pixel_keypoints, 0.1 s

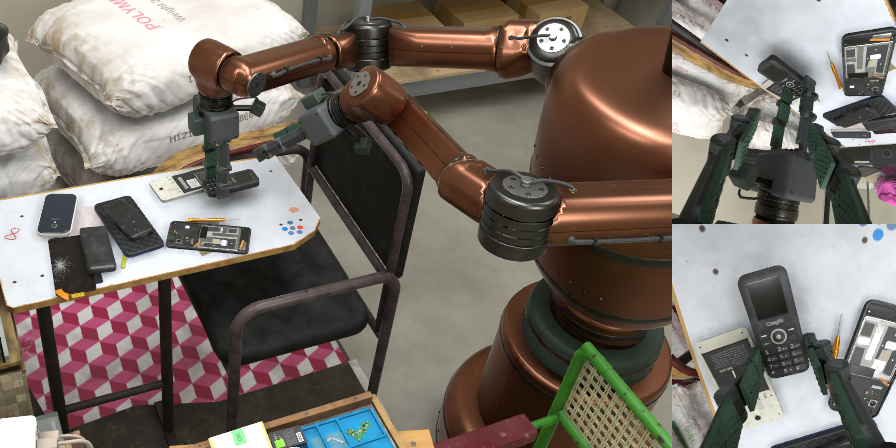R -238 -87 1713, -7 76 64, 48 59 -65, 46. L -116 -151 1610, -68 25 68, -50 52 -69, 56. Camera 1116, 11 -76 -65

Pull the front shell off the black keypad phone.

R376351499377413498383438499 L480348500
